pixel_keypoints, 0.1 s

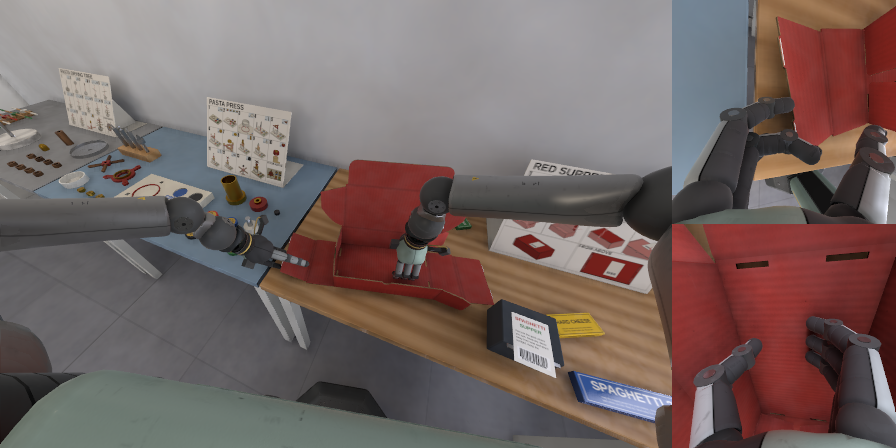R 206 122 700, 2 54 84, -12 83 -54, 51, tips 0 -35 145, 23 33 146, 0 33 146, -23 33 146. L -171 109 701, 41 38 83, 88 8 -47, 59, tips 0 99 130, 23 1 140, 0 22 97, -23 1 140. Base. Camera 628, 0 -67 -74

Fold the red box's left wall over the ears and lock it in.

R574537514563545515564580511t500501500i500509502m500507501r500511502 L418538493456554497437548497t500501500i500511493m500500500r500501499 B500500500
